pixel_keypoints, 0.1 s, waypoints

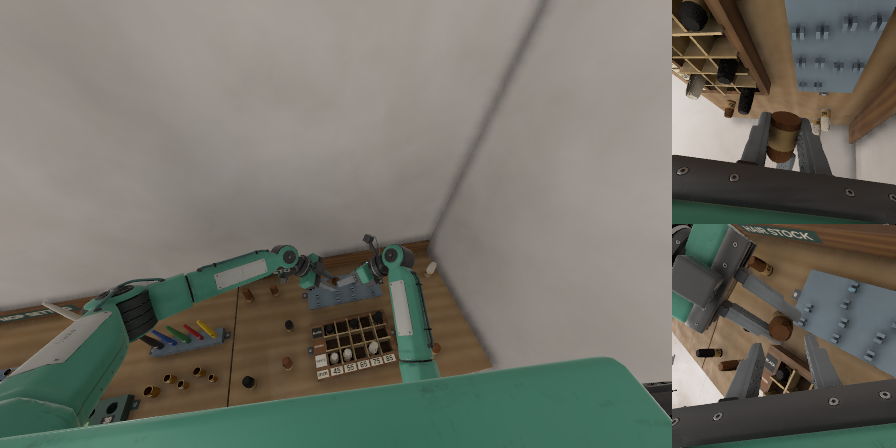R 31 189 766, -71 44 55, 55 -15 82, 42. L -14 207 798, 71 52 48, 8 -73 67, 26. Base. Head -6 47. Camera 881, 0 -68 -73

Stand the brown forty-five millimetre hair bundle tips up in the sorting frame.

R533564508500587507510578507 L469565501496583489495591511 B500500500 E498500
